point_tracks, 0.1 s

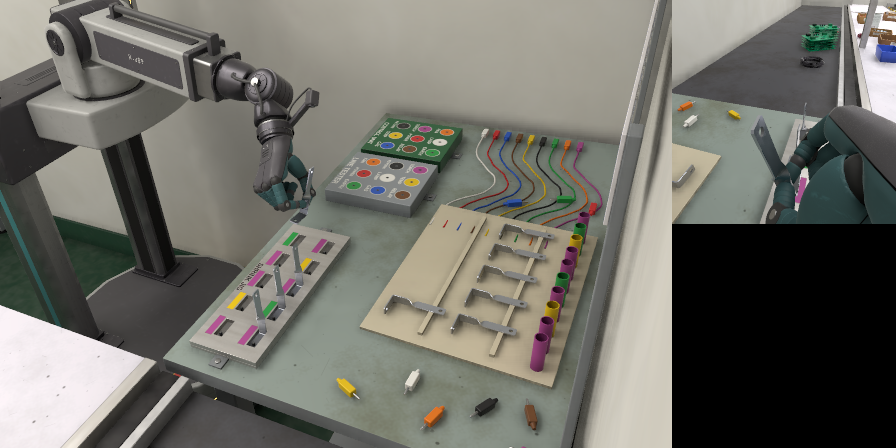R -50 -22 1069, 57 80 20, -49 52 -70, 0, tips 17 41 103, 20 52 102, 7 32 70, -8 29 64, -17 31 56. Base. Camera 1517, -7 -82 -57
0: (264.3, 151.9, 1.045)
1: (308.9, 206.9, 1.076)
2: (302.8, 212.8, 1.062)
3: (0.017, 0.041, 0.103)
4: (0.020, 0.052, 0.102)
5: (0.007, 0.032, 0.070)
6: (-0.008, 0.029, 0.064)
7: (-0.017, 0.031, 0.056)
base: (0.000, 0.000, 0.000)

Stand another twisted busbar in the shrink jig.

0: (265.3, 154.9, 1.049)
1: (309.7, 209.7, 1.079)
2: (303.6, 215.7, 1.065)
3: (0.019, 0.050, 0.098)
4: (0.022, 0.043, 0.096)
6: (-0.008, 0.029, 0.063)
7: (-0.016, 0.031, 0.057)
